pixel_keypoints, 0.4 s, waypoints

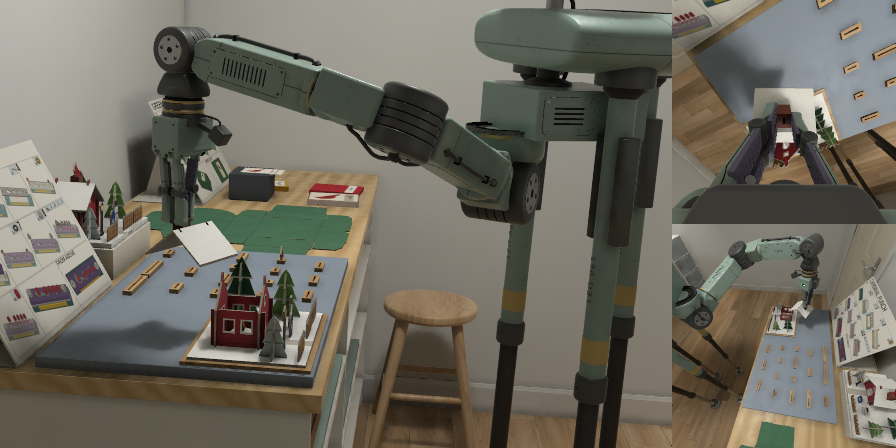R -238 -20 1447, -6 97 22, 52 -16 84, 18. Base. Camera 516, 5 -97 -22

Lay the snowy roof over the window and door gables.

R373361485362479490380477481 B500500500
